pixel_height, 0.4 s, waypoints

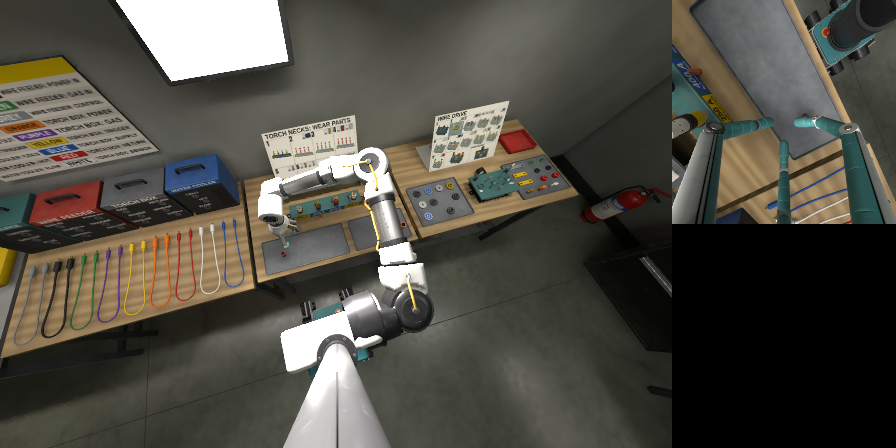R -225 956 346, -2 100 2, -72 0 -70, 36, tips 0 -24 199, 21 12 199, -21 12 199. Base. Camera 1080, 0 92 40, 100 0 0

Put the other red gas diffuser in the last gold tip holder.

R281251052498503497500t500501500i499500500m500500500 B500500500
